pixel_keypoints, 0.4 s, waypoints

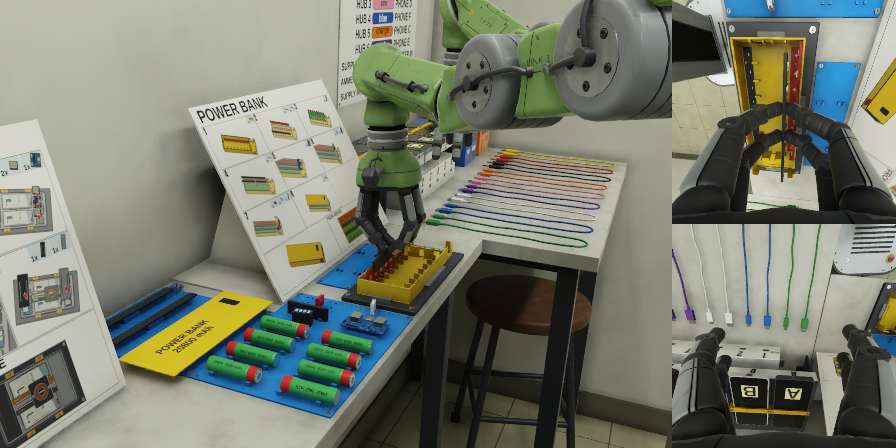R 226 -150 1359, -3 95 31, -32 29 -90, 126, tips 18 -74 147, 18 74 147, -18 74 147, -18 -75 146. L 84 30 1077, 5 96 29, -91 -7 41, 0, tips 18 7 146, 18 -7 146, -18 -8 146, -18 7 146. Base. Camera 420, 3 -95 -31

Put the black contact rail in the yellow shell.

R620289500621373500608394500t500500500i500500500m500500500r500500500 L573424477567539478579541478t500490495i500516492m500515492r500485492
